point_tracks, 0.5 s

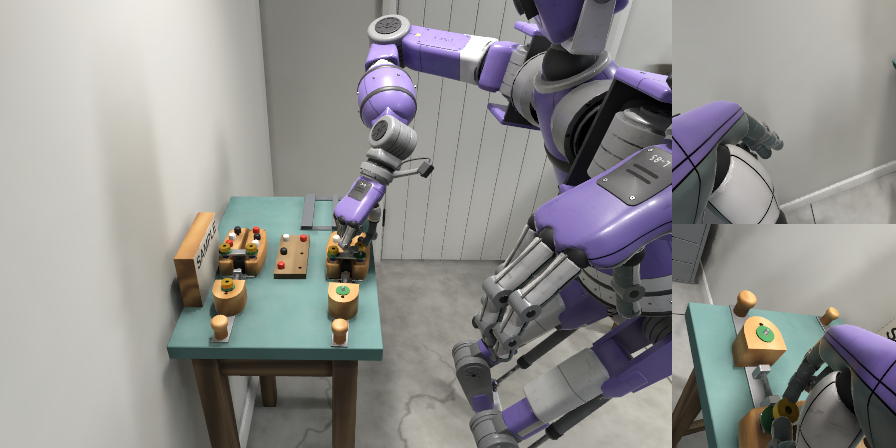R 44 51 894, 0 85 52, -71 37 -61, 6, tips 18 31 106, 18 61 108, 7 45 62, -11 42 56. L 171 68 353, 0 85 52, 99 -9 14, 96, tips 15 12 123, 21 -106 124, 4 -106 125, -13 -107 122. Base. Camera 573, 0 -85 -52
0: (359.3, 194.2, 0.832)
1: (362.3, 246.5, 0.902)
2: (353.1, 252.0, 0.886)
3: (0.018, 0.031, 0.106)
4: (0.018, 0.061, 0.108)
5: (0.007, 0.045, 0.062)
6: (-0.011, 0.042, 0.056)
10: (607.0, 168.0, 0.291)
11: (627.4, 303.3, 0.361)
12: (487.8, 320.8, 0.345)
13: (0.015, 0.012, 0.123)
14: (0.021, -0.106, 0.124)
15: (0.004, -0.106, 0.125)
16: (-0.013, -0.107, 0.122)
base: (0.000, 0.000, 0.000)

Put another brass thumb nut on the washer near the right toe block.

0: (359.4, 195.4, 0.835)
1: (361.3, 248.2, 0.903)
2: (354.3, 252.4, 0.891)
3: (0.019, 0.036, 0.105)
4: (0.019, 0.054, 0.104)
6: (-0.010, 0.042, 0.056)
10: (606.9, 167.1, 0.290)
11: (627.3, 302.7, 0.361)
12: (487.6, 320.1, 0.345)
